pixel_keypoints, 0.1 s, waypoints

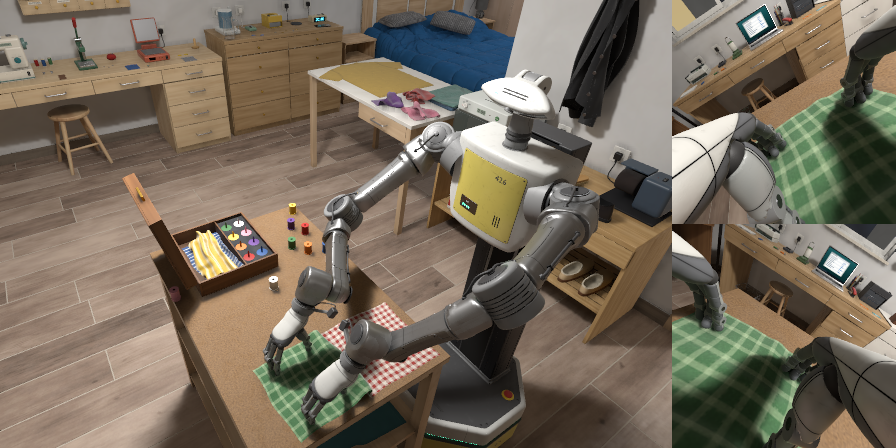R -120 375 1232, 8 84 54, -81 37 -46, 92, tips 10 -4 134, 25 106 135, 6 101 135, -11 106 131. L -29 450 1134, -5 73 68, 81 -37 46, 91, tips 10 4 134, 25 -106 136, 7 -99 136, -11 -106 132. Base. Camera 1054, 2 -81 -59

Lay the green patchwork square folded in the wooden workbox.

R447658498472686501434720497t499495499i500505500m500524498r500505500 L485730497504744500465785496t499505500i500495500m500474498r500494499 B500500500
